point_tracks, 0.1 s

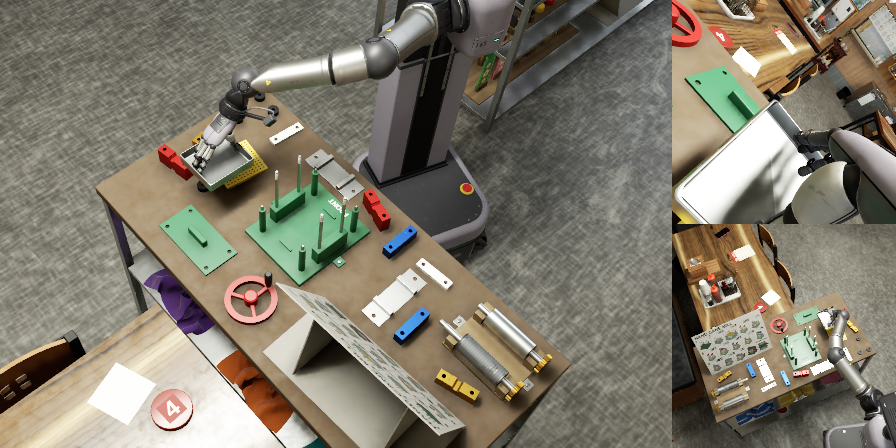R -271 -160 1903, -5 54 84, -74 54 -39, 81, tips 13 -5 105, 19 106 96, 3 107 102, -10 82 102. Base. Camera 1646, 6 -54 -84
0: (216.3, 122.3, 1.802)
1: (236.8, 144.5, 1.923)
2: (202.6, 166.1, 1.883)
3: (0.013, -0.005, 0.105)
4: (0.019, 0.106, 0.096)
5: (0.003, 0.107, 0.102)
6: (-0.010, 0.082, 0.102)
base: (0.000, 0.000, 0.000)

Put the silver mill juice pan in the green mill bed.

0: (226.5, 113.0, 1.753)
1: (246.9, 136.2, 1.873)
2: (212.2, 158.5, 1.834)
3: (0.014, -0.026, 0.095)
4: (0.020, 0.111, 0.091)
5: (0.000, 0.123, 0.090)
